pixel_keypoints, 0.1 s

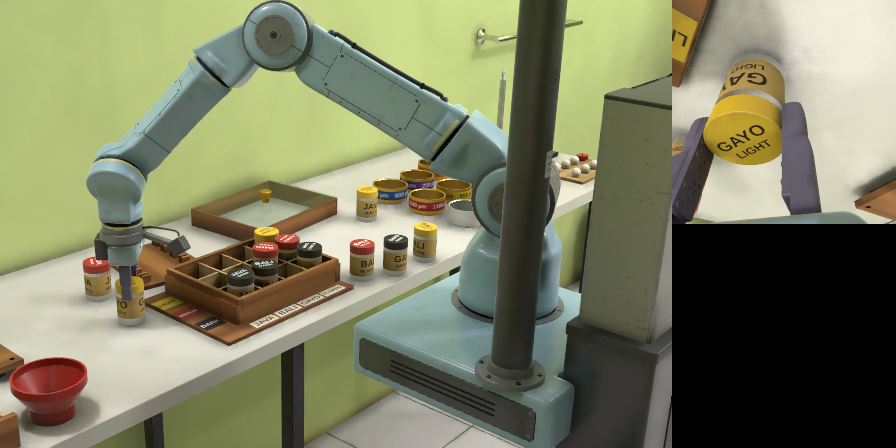R -333 107 1491, -1 94 35, 5 35 -94, 44. Base. Camera 1453, 1 -94 -35

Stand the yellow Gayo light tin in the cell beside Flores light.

R290464497297560494292581500 B500500500
